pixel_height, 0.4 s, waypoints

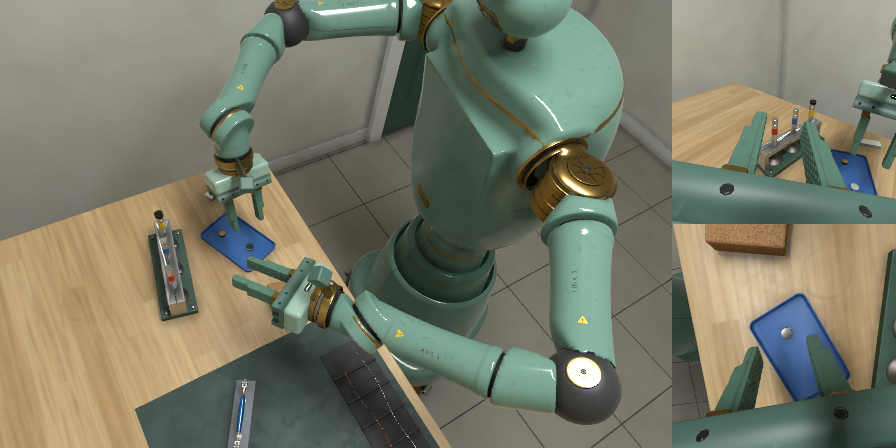R -81 851 608, 16 95 -27, -82 -2 -57, 44. L -59 735 419, -90 12 41, 43 17 89, 34. Camera 946, 9 81 58, 99 -11 0

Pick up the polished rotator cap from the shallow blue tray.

R246230058497516496500 L241276195524489505500
